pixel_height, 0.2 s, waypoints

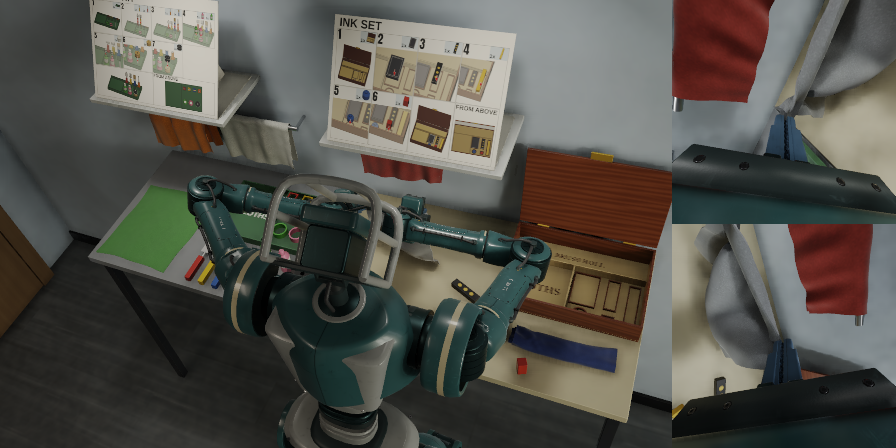R 28 1299 1147, 31 63 71, 26 -78 57, 2. L -133 1331 1222, 30 65 70, -6 75 -66, 3. Base. Camera 1512, -11 75 65, 99 15 0

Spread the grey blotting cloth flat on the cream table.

R418226188498500501498 L356217161495496498502 B500500500
